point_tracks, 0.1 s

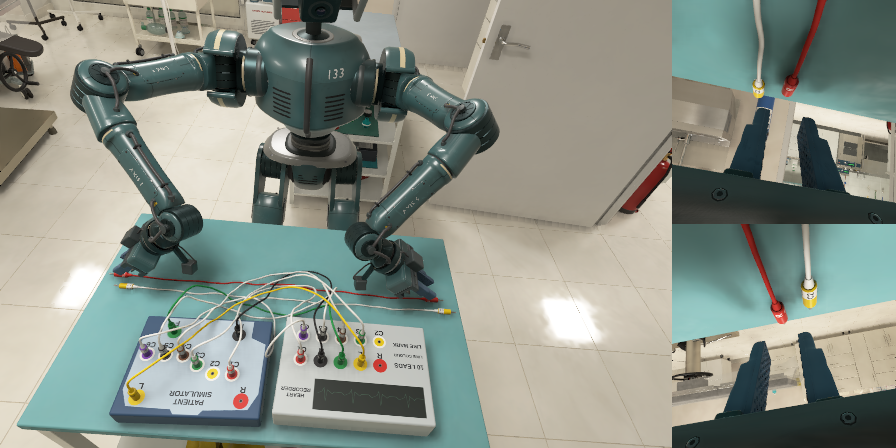R -452 83 792, -78 41 47, -4 72 -69, 26. L 202 140 815, 72 51 47, 4 -71 70, 26. Base. Camera 708, 9 -70 -71
0: (154.1, 240.3, 0.736)
1: (127.6, 253.6, 0.808)
2: (118.3, 270.6, 0.777)
10: (392.0, 261.3, 0.759)
11: (426.0, 278.2, 0.831)
12: (428.7, 295.5, 0.799)
base: (0.000, 0.000, 0.000)

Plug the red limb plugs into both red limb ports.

0: (155.2, 242.6, 0.741)
1: (129.1, 255.7, 0.814)
2: (119.8, 272.8, 0.782)
10: (391.4, 263.5, 0.764)
11: (425.0, 280.3, 0.836)
12: (427.6, 297.5, 0.804)
